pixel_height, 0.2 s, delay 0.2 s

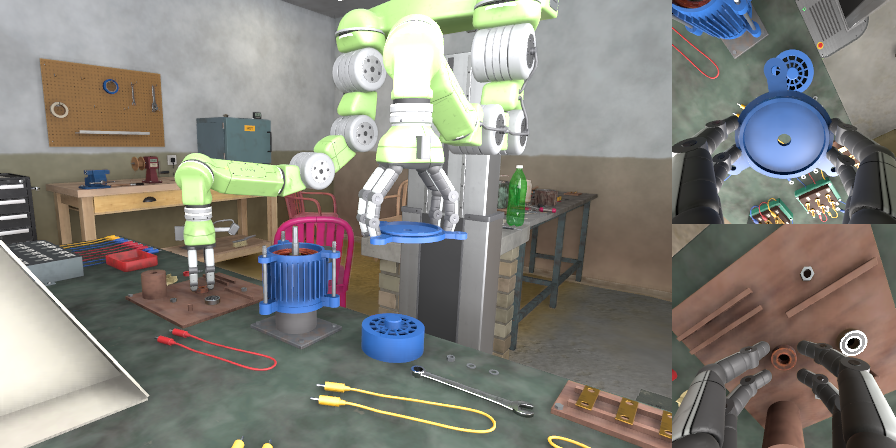R -314 324 983, 0 100 0, 34 0 -94, 30, tips 18 -23 147, 18 23 147, -18 23 147, -18 -23 147. L 107 124 638, 0 100 0, 96 0 29, 98, tips 18 57 148, 18 -56 147, -18 -57 147, -18 58 147. Base. Camera 356, 0 18 98, 100 -1 0

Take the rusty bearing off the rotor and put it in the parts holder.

R200255098498473503499t500500500i500500500m500500500r500500500 L406226234500500500484t498464497i505558488m505559488r505437487 B500500500
